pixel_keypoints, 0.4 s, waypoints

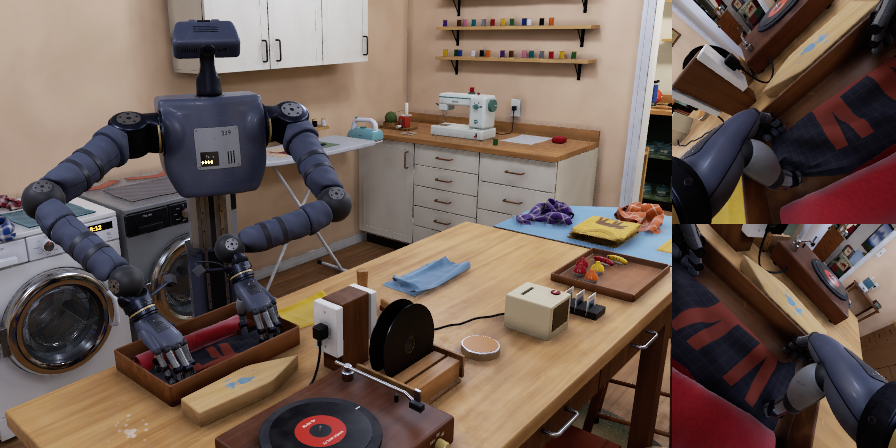R -350 323 1371, 3 96 29, 81 15 -56, 84, tips 15 -4 124, 21 96 125, 4 95 126, -13 97 122, -27 94 107. L -196 270 1526, 2 96 30, -67 -20 71, 69, tips 15 -6 125, 21 -90 126, 5 -92 125, -13 -88 122, -28 -89 109. Base. Camera 734, -2 -95 -30

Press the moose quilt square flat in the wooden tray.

R332648500323714498353732502t500509500i500495500m500496500r500497500l499497501 L415599500408659499428676502t500499499i500503500m499503500r500505500l500503500 B500500500
